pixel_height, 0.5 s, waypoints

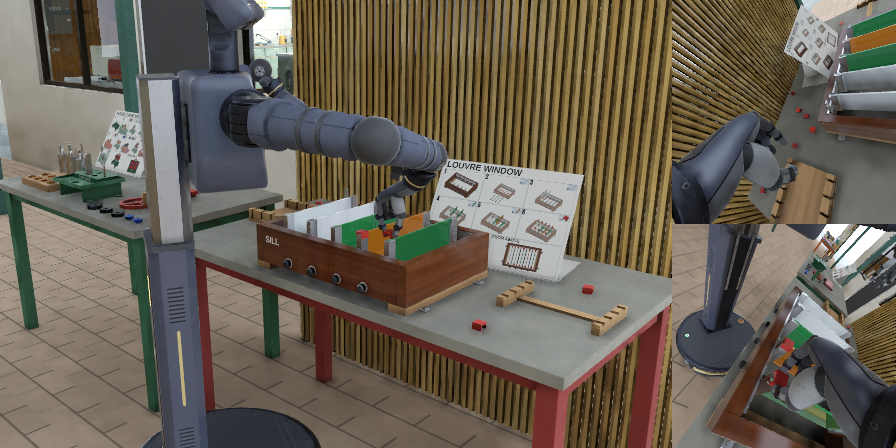R 125 500 1633, -1 100 -1, -72 0 70, 8, tips 15 30 124, 16 61 125, 6 45 63, -10 42 56, -22 42 51. L -131 352 2221, 0 100 0, -100 0 -3, 20, tips 15 -22 124, 15 -72 125, 6 -43 74, -10 -40 66, -21 -39 59. Base. Camera 683, 0 28 96, 100 1 0

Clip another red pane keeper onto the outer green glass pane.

R389240157500501500492t504535485i507466482m500499501r500500501l501499500 L295132331499500500501t500500500i500500500m500500500r500500500l500500500 B500500499
